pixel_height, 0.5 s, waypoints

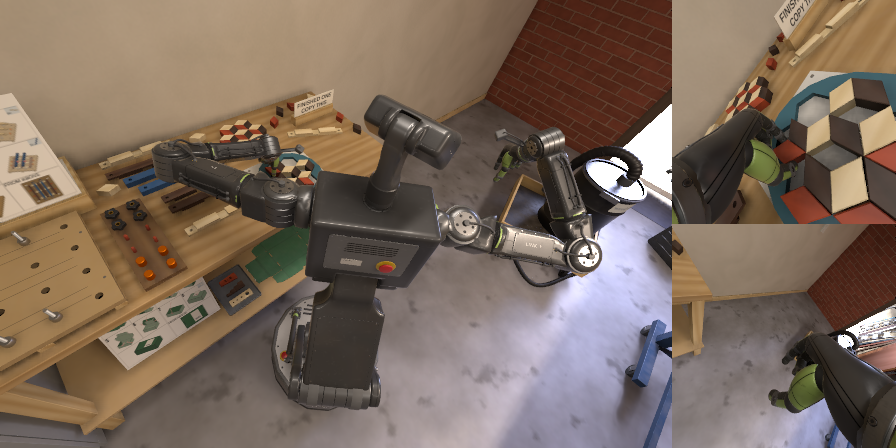R 613 609 739, -1 100 0, 33 0 94, 29, tips 15 16 124, 15 77 126, 7 43 74, -10 40 66, -22 39 59. L -133 850 901, 1 100 2, 23 2 -97, 18, tips 16 -24 124, 15 -69 125, 7 -45 63, -10 -43 56, -22 -42 50. Base. Camera 889, 11 79 61, 99 -14 0

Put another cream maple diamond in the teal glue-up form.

R496171279500500500499t500501500i500500500m500500500r500500500l500500499 L272168038500500500511t500508500i500491500m500502508r500502505l501503504
